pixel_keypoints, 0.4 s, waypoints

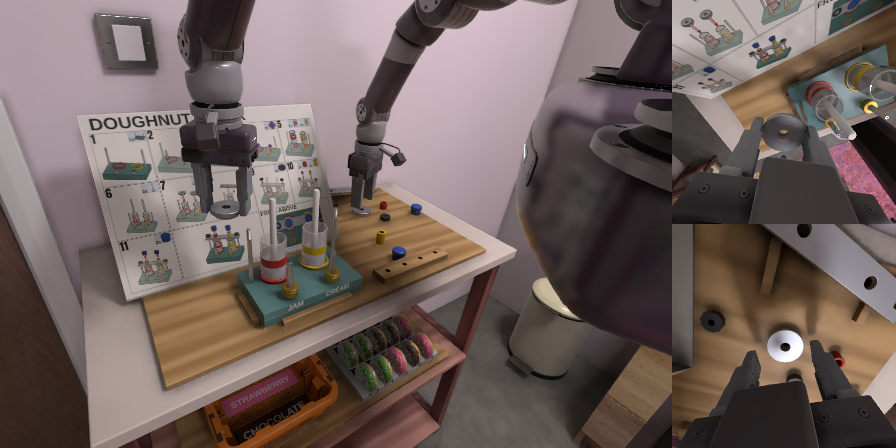R 70 -67 912, -7 87 48, 49 -39 78, 62. L -172 -31 541, -7 87 49, 100 9 0, 49. Base. Camera 438, 7 -87 -49

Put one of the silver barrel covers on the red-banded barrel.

R531395500519469500532453500 L433296477455422480415417478 B500500500
